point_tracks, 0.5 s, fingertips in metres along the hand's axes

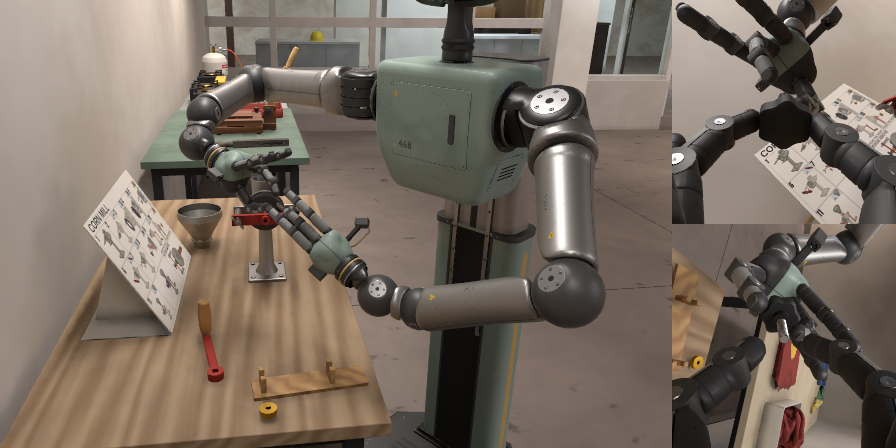R -132 -51 1188, 74 54 -41, 29 -80 -53, 24, tips 0 -22 145, 23 100 132, 0 20 146, -23 101 130. L -86 -10 1161, -70 -60 38, 20 35 92, 29, tips 0 24 145, 23 -80 145, 0 -22 146, -23 -77 145. Base. Camera 696, 1 -93 -36
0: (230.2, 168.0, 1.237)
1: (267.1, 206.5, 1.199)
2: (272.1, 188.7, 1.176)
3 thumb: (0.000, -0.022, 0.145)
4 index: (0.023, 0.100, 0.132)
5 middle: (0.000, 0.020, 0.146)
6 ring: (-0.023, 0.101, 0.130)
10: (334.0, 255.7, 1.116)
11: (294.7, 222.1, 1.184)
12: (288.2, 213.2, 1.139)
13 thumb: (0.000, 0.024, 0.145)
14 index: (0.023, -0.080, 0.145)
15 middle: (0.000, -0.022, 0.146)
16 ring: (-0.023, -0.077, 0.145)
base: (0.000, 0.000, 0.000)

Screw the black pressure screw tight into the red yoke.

0: (220.7, 160.9, 1.249)
1: (256.9, 198.9, 1.212)
2: (261.7, 181.0, 1.189)
3 thumb: (0.000, -0.022, 0.144)
4 index: (0.023, 0.104, 0.128)
5 middle: (0.000, 0.021, 0.146)
6 ring: (-0.023, 0.103, 0.129)
10: (334.0, 255.7, 1.116)
11: (293.8, 220.8, 1.177)
12: (289.2, 214.6, 1.146)
13 thumb: (0.000, 0.018, 0.143)
14 index: (0.023, -0.079, 0.145)
15 middle: (0.000, -0.012, 0.143)
16 ring: (-0.023, -0.078, 0.145)
